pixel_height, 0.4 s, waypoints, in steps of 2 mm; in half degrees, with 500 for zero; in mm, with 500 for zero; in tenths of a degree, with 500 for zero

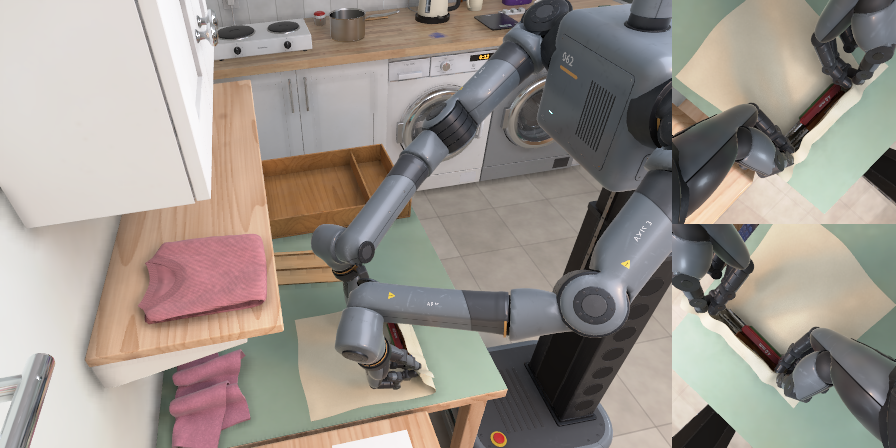R 81 826 689, 84 53 15, -47 83 -29, 0, tips 17 44 120, 25 58 124, 6 56 123, -14 42 56. L 112 826 536, 84 53 16, 54 -83 -11, 0, tips 17 -38 123, 24 -51 125, 6 -49 125, -14 -42 56. Base. Camera 1699, -3 64 77, 100 5 0

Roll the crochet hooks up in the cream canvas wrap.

R388307437t502515493i499487495m500493496r500500500 L410366437500500500501t504474489i499516493m500512493r500500501 B500500500
